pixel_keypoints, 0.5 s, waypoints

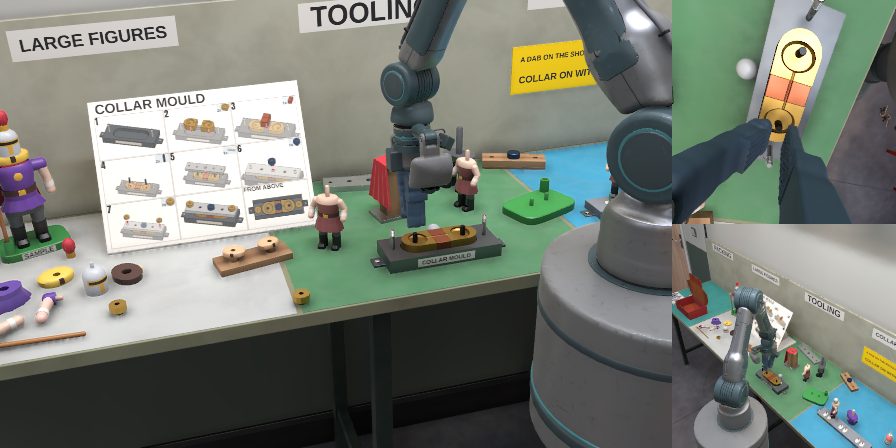R 142 -8 1354, 8 93 37, 22 35 -91, 15. Base. Camera 691, -5 -89 -45

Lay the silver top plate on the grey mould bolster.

R544310526542398540554416510 B500500500
